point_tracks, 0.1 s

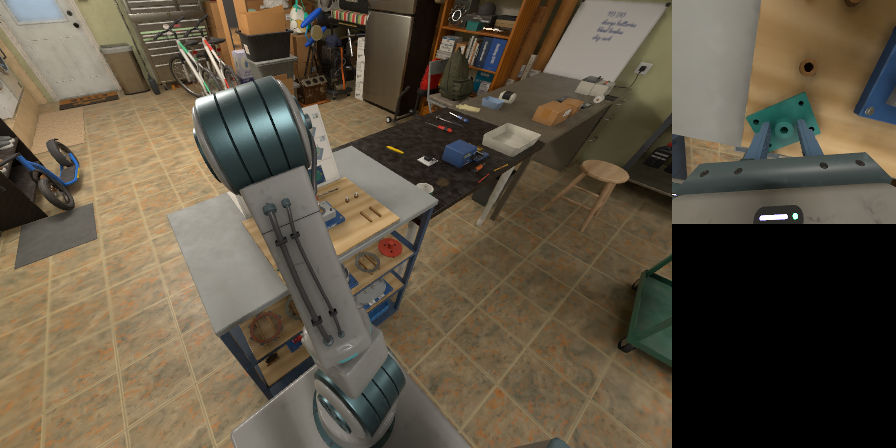R -128 96 770, -1 71 70, 56 -58 59, 37. Base. Camera 643, 0 -71 -70
0: (286.9, 227.2, 0.686)
1: (285.4, 262.0, 0.754)
2: (298.2, 249.4, 0.787)
base: (0.000, 0.000, 0.000)

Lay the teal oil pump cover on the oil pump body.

0: (286.9, 227.3, 0.686)
1: (288.5, 259.0, 0.762)
2: (295.3, 252.2, 0.780)
